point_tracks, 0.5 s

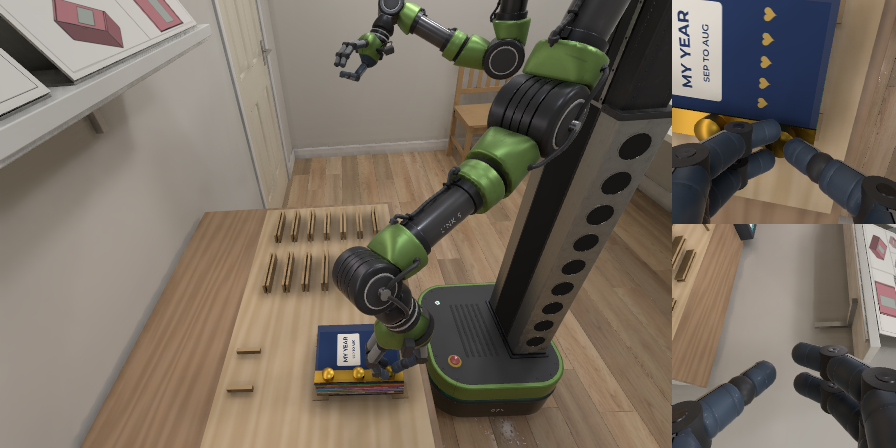R 19 -428 928, -68 63 -38, -22 -67 -71, 11, tips 0 -14 145, 12 14 147, -12 14 147. L 98 252 595, -6 78 62, 100 4 4, 3, tips 0 8 142, 12 -11 146, -12 -13 146. Base. Camera 1452, -7 -78 -62
0: (370.1, 48.3, 0.973)
1: (343.2, 72.6, 0.939)
2: (340.9, 61.5, 0.917)
3: (0.000, -0.014, 0.145)
4: (0.012, 0.014, 0.147)
5: (-0.012, 0.014, 0.147)
10: (403.3, 325.5, 0.521)
11: (397.4, 366.2, 0.595)
12: (384.3, 365.9, 0.594)
13: (0.000, 0.008, 0.142)
14: (0.012, -0.011, 0.146)
15: (-0.012, -0.013, 0.146)
base: (0.000, 0.000, 0.000)

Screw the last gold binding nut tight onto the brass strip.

0: (369.9, 48.3, 0.972)
1: (343.0, 72.8, 0.938)
2: (340.6, 61.6, 0.916)
5: (-0.012, 0.013, 0.147)
10: (396.5, 337.3, 0.510)
11: (392.1, 375.1, 0.588)
12: (386.1, 364.7, 0.601)
13: (0.000, -0.008, 0.134)
14: (0.012, 0.005, 0.138)
15: (-0.012, 0.003, 0.139)
